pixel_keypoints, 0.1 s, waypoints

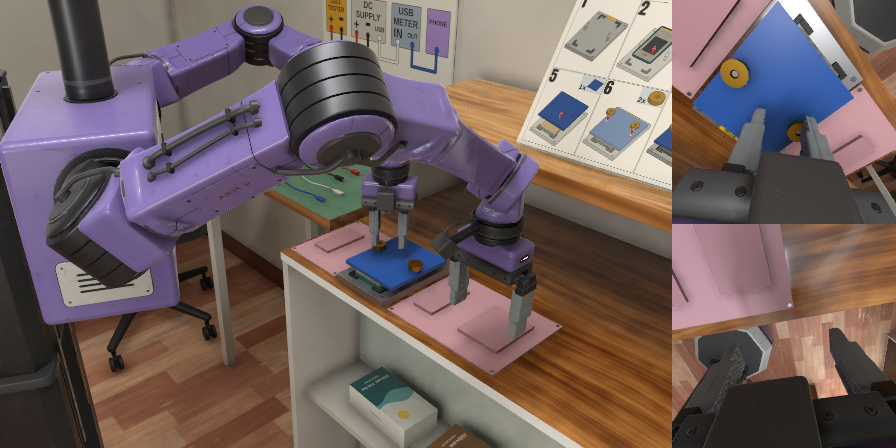R 215 123 920, 1 88 47, 64 35 -68, 94. L 99 27 1204, 2 89 46, -97 -10 23, 40. Base. Camera 654, -2 -89 -46

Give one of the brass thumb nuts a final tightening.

R657517500618601500682654500 L543431518529524500554512534 B500500501
